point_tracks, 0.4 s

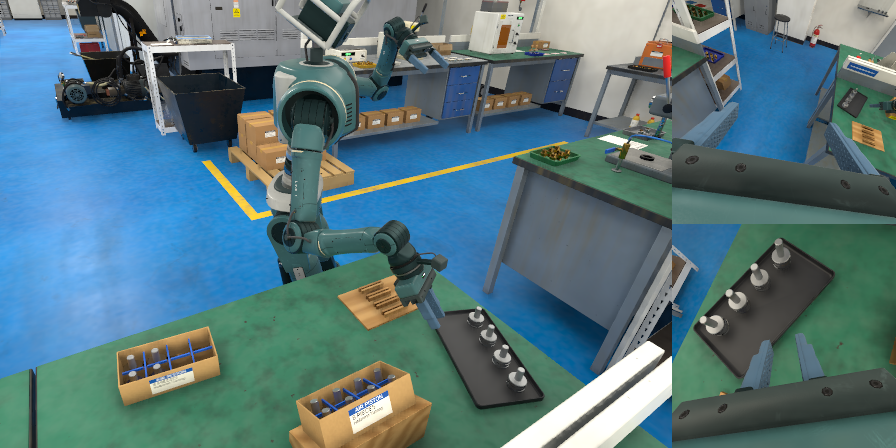R 221 207 922, 50 85 17, -45 42 -79, 30. L 328 -523 1392, 60 75 -28, -72 36 -59, 110. Base. Camera 726, 4 -86 -51
0: (409.9, 271.7, 0.901)
1: (438.1, 310.3, 0.941)
2: (432.2, 323.8, 0.902)
10: (410.1, 43.3, 1.425)
11: (422.0, 68.6, 1.353)
12: (444.6, 63.3, 1.430)
base: (0.000, 0.000, 0.000)

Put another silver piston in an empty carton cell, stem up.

0: (449.4, 269.8, 0.916)
1: (475.0, 305.5, 0.963)
2: (473.1, 319.2, 0.922)
